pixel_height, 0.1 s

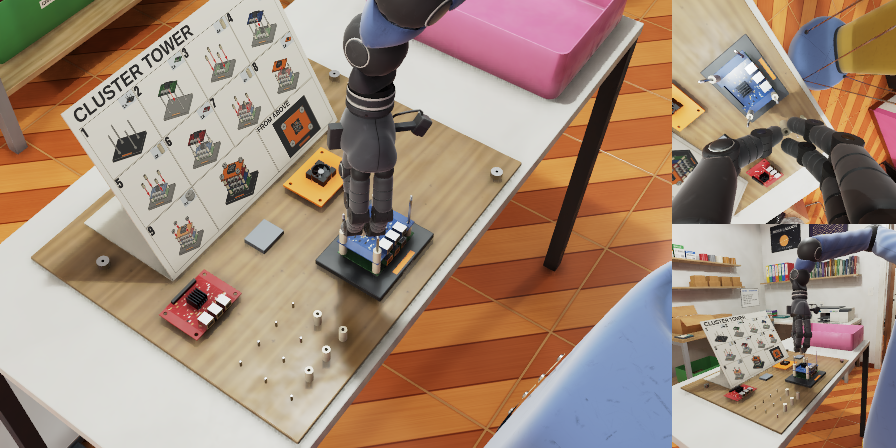R 30 920 741, -6 98 -21, 24 -19 -95, 0, tips 0 -12 176, 15 13 178, -15 7 177. Camera 1088, 0 78 62, 100 0 0

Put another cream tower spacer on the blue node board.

R382195170500500499500t500503498i500494498m500500500
